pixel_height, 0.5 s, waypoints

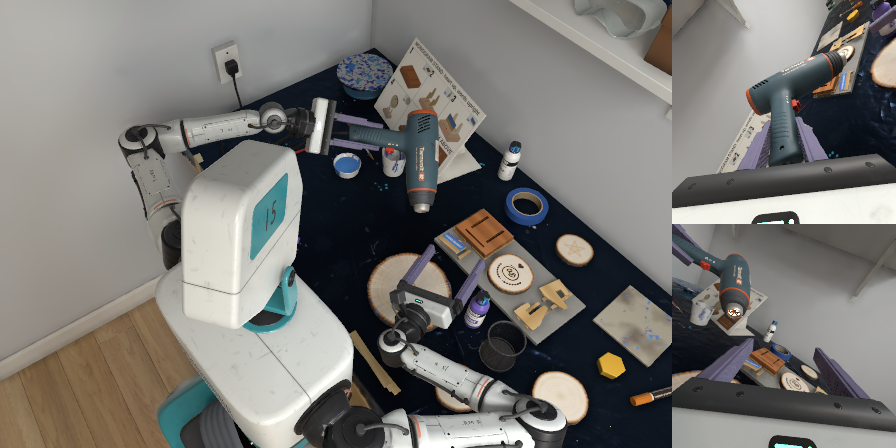R 262 1039 656, 57 1 82, 77 -34 -53, 112. L 95 972 969, 94 32 8, -17 67 -72, 42. Base. Camera 1197, 0 81 59, 100 0 0

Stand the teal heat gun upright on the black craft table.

R454258158 L374150205445511530490 B500500500
